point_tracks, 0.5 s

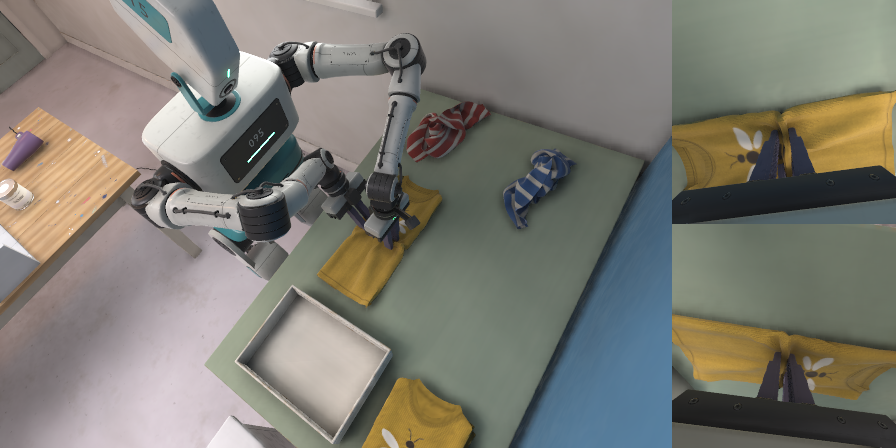R 104 15 1123, 57 64 51, 59 -75 29, 13. L 154 46 1097, 20 49 85, -60 74 -29, 19. Base. Camera 1004, -20 -49 -85
0: (348.2, 199.6, 1.062)
1: (368.4, 232.7, 1.118)
2: (375.0, 223.9, 1.128)
10: (386.9, 217.9, 0.996)
11: (386.7, 245.2, 1.092)
12: (394.7, 234.4, 1.103)
base: (0.000, 0.000, 0.000)

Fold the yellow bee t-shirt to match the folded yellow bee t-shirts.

0: (348.3, 200.1, 1.064)
1: (368.7, 232.4, 1.122)
2: (374.3, 225.0, 1.130)
10: (386.9, 218.4, 1.000)
11: (387.8, 244.1, 1.097)
12: (393.5, 236.3, 1.106)
